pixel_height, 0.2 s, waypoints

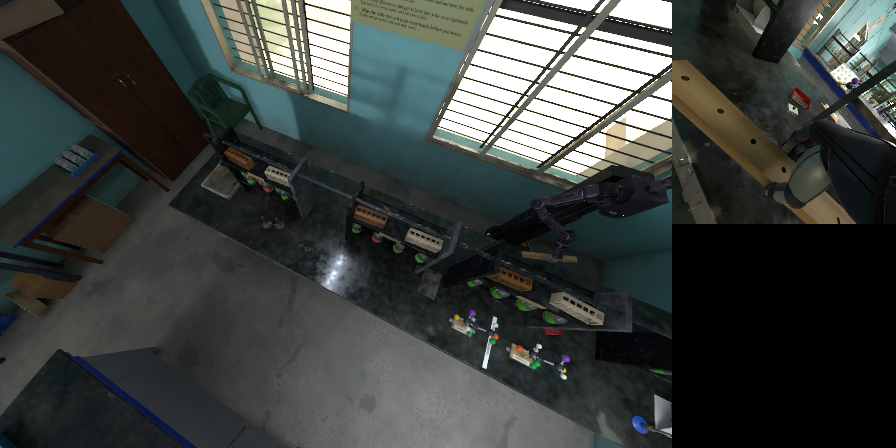R 1493 1563 404, 0 100 0, -9 0 -100, 34, tips 12 15 104, 18 61 106, 3 61 105, -10 61 102, -24 57 91. Base. Camera 1694, -1 92 39, 100 1 0

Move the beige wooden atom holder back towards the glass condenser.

R545255129500514500485t501536487i499481494m501488496r500495499l501497500 B500500500
